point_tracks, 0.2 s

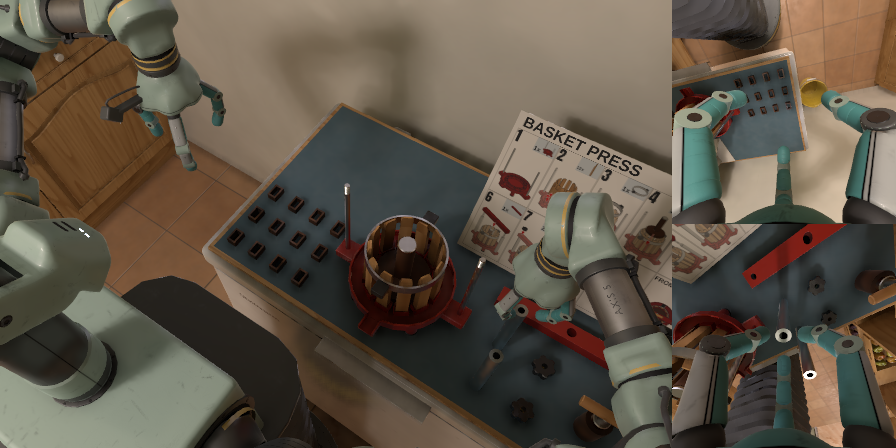R 297 126 839, 3 52 85, -8 85 -52, 38, tips 0 -27 147, 23 13 147, -23 13 146. L -237 -140 856, 2 53 85, -95 -24 18, 94, tips 0 55 146, 47 -27 147, -47 -28 147. Base. Camera 990, -3 -52 -85
0: (548.6, 269.0, 0.737)
1: (522.9, 286.9, 0.854)
2: (526.6, 321.0, 0.824)
3: (0.000, -0.027, 0.147)
4: (0.023, 0.013, 0.147)
5: (-0.023, 0.013, 0.146)
10: (164.8, 78.5, 0.754)
11: (155.0, 127.8, 0.866)
12: (219.3, 143.2, 0.846)
13: (0.000, 0.055, 0.146)
14: (0.047, -0.027, 0.147)
15: (-0.047, -0.028, 0.147)
base: (0.000, 0.000, 0.000)

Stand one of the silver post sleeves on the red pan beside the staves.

0: (542.2, 277.5, 0.759)
1: (517.8, 293.9, 0.876)
2: (521.5, 327.3, 0.846)
4: (0.024, 0.013, 0.147)
5: (-0.022, 0.013, 0.146)
10: (164.8, 78.6, 0.754)
11: (154.9, 127.9, 0.866)
12: (219.4, 143.3, 0.845)
14: (0.048, -0.027, 0.147)
15: (-0.048, -0.028, 0.147)
base: (0.000, 0.000, -0.001)
